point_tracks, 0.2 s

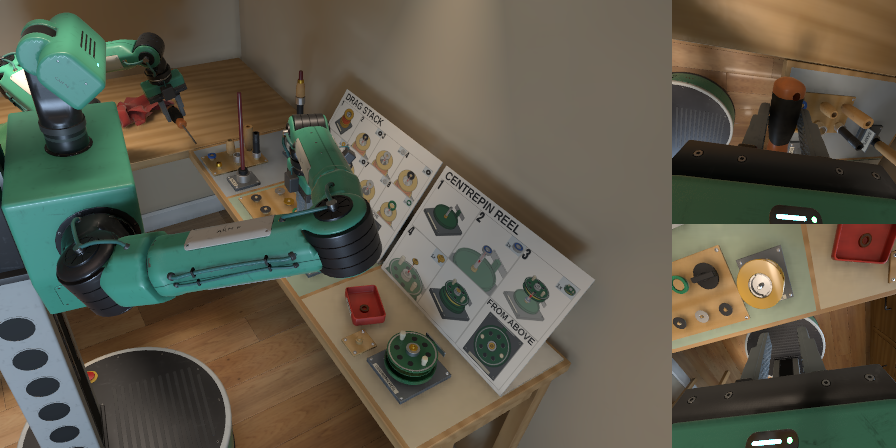R -69 -24 1231, -6 77 64, 43 60 -68, 32. L -467 -319 1598, 11 65 75, 85 -45 28, 33. Base. Camera 949, 6 -77 -63
0: (305.8, 167.6, 1.155)
1: (299.9, 205.7, 1.249)
2: (308.9, 219.1, 1.214)
10: (159.9, 78.0, 1.508)
11: (182.6, 109.5, 1.605)
12: (165.6, 116.8, 1.590)
base: (0.000, 0.000, 0.000)

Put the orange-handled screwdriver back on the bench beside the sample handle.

0: (306.3, 168.1, 1.155)
1: (300.3, 206.1, 1.249)
2: (309.3, 219.6, 1.213)
10: (160.0, 77.9, 1.507)
11: (181.2, 110.1, 1.603)
12: (167.2, 116.1, 1.590)
base: (-0.002, 0.018, 0.000)
